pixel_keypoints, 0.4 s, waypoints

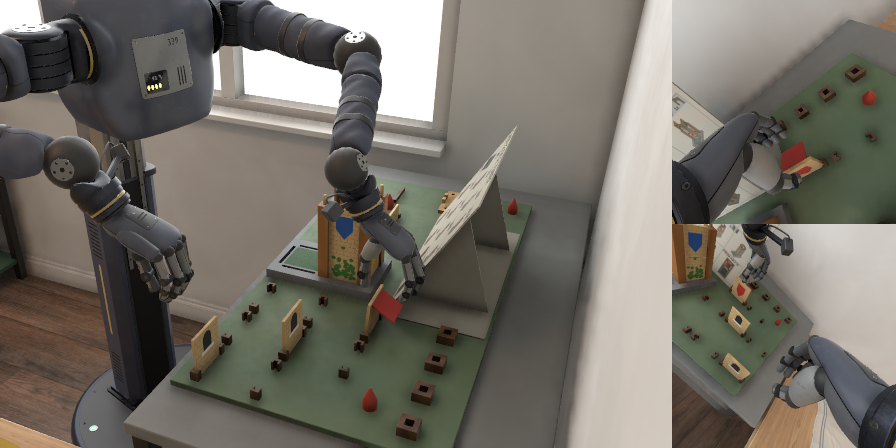R -257 90 1012, -1 88 48, 98 10 -15, 17, tips 15 31 125, 21 63 125, 4 62 126, -13 63 121, -28 65 109. L 86 111 1186, -11 85 51, -92 -28 27, 58, tips 15 -11 125, 21 -83 126, 4 -83 125, -13 -84 122, -27 -86 109. Base. Camera 784, 2 -88 -48

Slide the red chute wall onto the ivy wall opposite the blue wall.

R319483500316586500342590500t500500500i500500500m500500500r500499500l500500500 L559544519528617518566637520t500500500i500500500m500501501r500500500l500501500
